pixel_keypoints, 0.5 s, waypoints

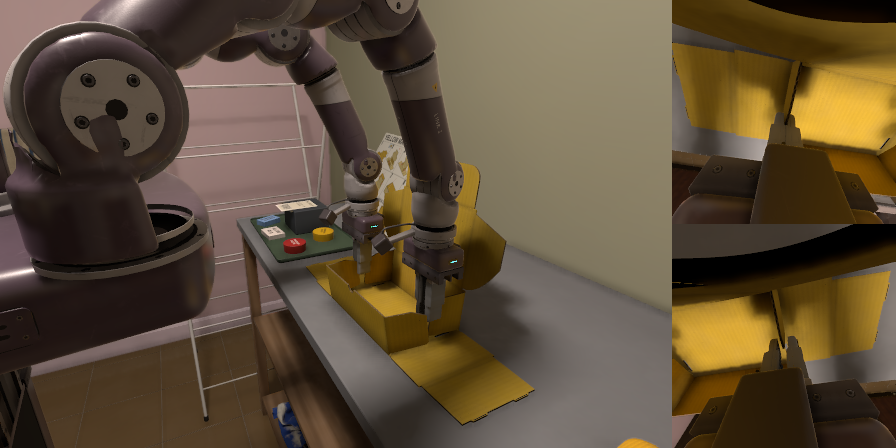R 156 145 665, 2 95 32, 44 28 -85, 13. L 57 92 853, 2 94 33, 44 28 -85, 3. Base. Camera 1272, -3 -94 -33

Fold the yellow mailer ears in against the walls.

R598530493583616513606642476 L524487502528570498521562505 B500500500
